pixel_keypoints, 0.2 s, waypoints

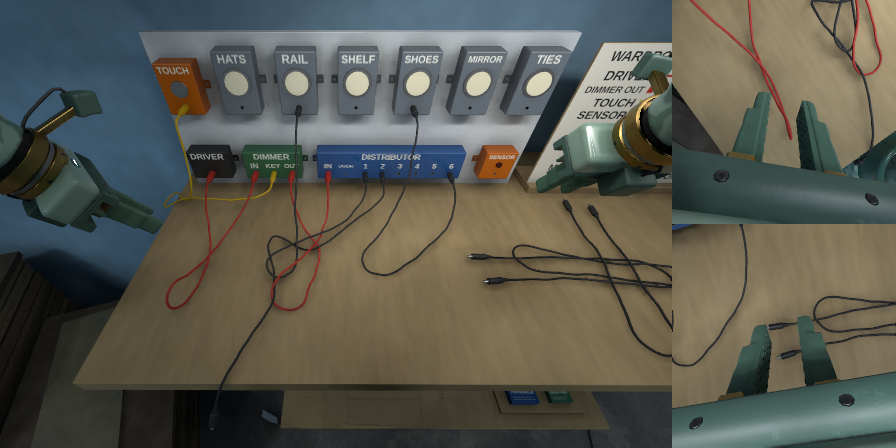R 314 -57 429, -1 23 97, 100 1 1, 24. L -265 -8 422, 34 37 86, 70 51 -50, 24. Base. Head 0 45. Camera 468, 0 -71 -71

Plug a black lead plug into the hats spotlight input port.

R802377501 L228433510321531478319499492 B500500500
